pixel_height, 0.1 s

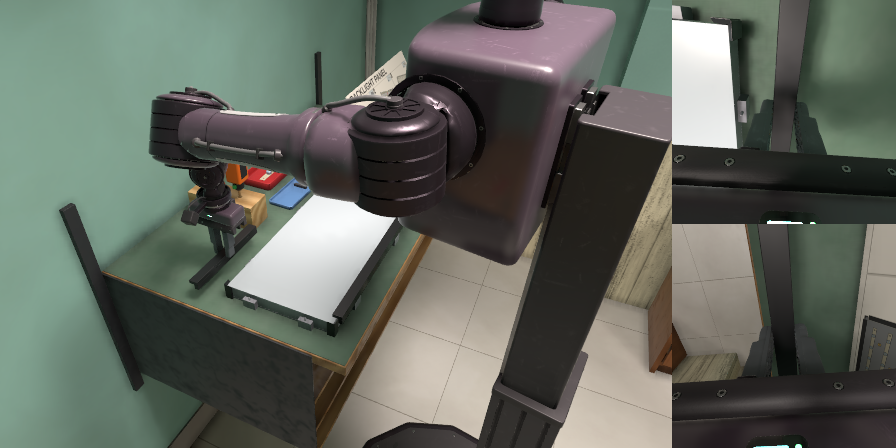R 347 691 1337, 0 100 0, -90 0 44, 21. L -255 695 853, 0 100 0, -90 0 44, 21. Base. Camera 755, -1 59 81, 100 1 0

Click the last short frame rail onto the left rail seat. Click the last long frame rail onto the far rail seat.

R450139088500504501479 L223242083500506500480 B500500500
